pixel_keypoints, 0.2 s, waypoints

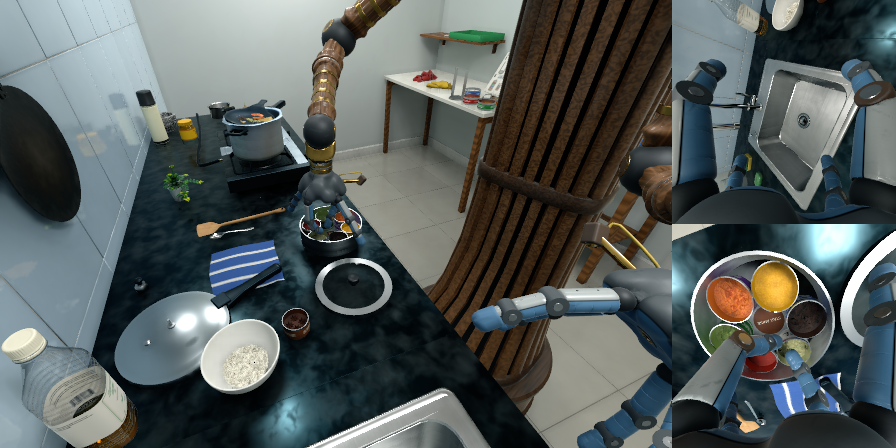R -37 6 938, 1 83 56, -64 44 -63, 14, tips 0 -17 179, 135 0 166, 0 17 178, -135 0 166. L 232 179 353, -75 59 31, 11 -36 93, 195, tips 0 110 179, 110 0 179, 0 -110 179, -110 0 179. Base. Camera 619, -4 -81 -59

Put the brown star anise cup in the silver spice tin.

R482443452490494462477505449t500488500i510500492m500512500r490500493 L819659501 B500500500
